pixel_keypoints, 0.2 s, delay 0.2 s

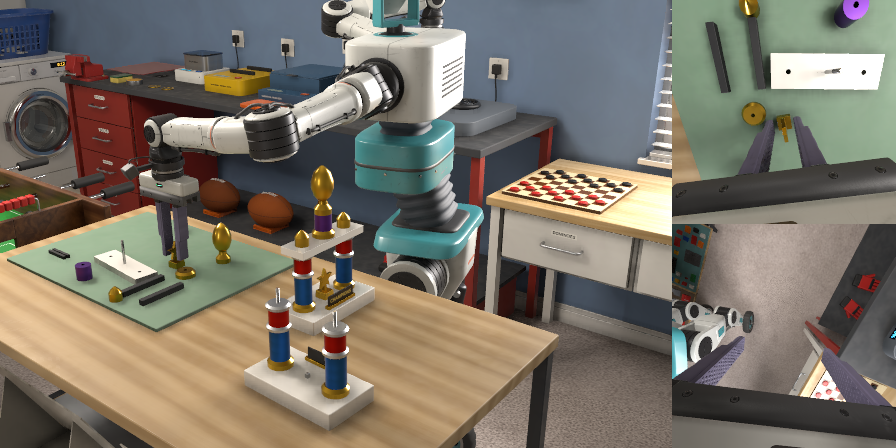R 280 -407 2231, 1 94 35, 40 -33 85, 128. L -337 57 1565, 1 93 36, -81 -20 56, 32. Base. Camera 1506, -1 -94 -35

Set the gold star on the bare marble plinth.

R593235500 L335472505332548504349557505
